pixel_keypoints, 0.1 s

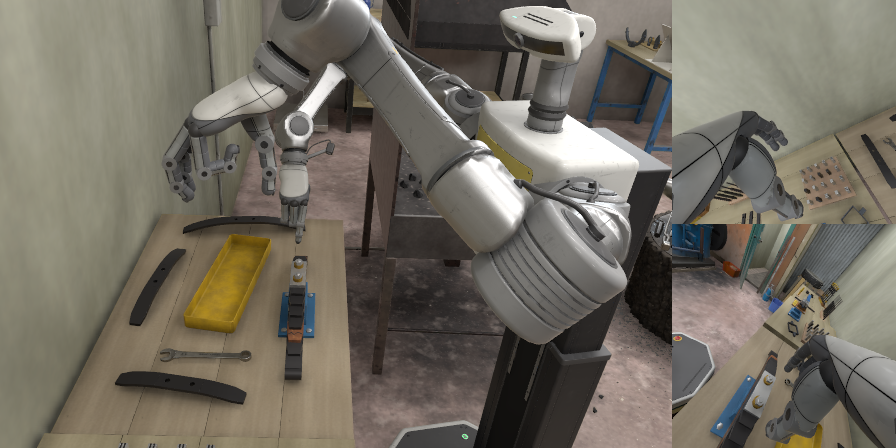R -88 7 1321, -4 85 52, 1 52 -85, 51, tips 11 5 134, 16 98 136, 7 47 80, -10 44 72. L -133 -49 679, -5 86 52, 98 -6 19, 80, tips 11 -2 134, 26 -98 136, 6 -99 135, -11 -44 71. Base. Camera 939, 5 -85 -52

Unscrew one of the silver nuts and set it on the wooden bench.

R463453512463508508462528515t502509493i500493497m500500500r500500500 L386297500427437498355441502t501494500i500510500m500511500r500500500 B500500500
